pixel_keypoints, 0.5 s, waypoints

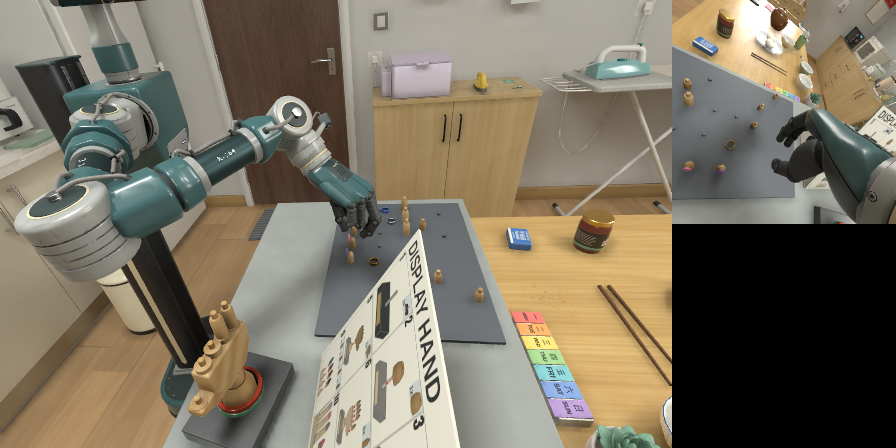R 36 5 642, 9 83 56, 90 17 -40, 26, tips 14 27 125, 24 67 126, 6 67 125, -10 40 66, -21 39 60. Base. Camera 513, -9 -83 -55

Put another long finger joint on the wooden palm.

R568403741559473714575477721t500501500i500500500m500500500l500500500 B500500500
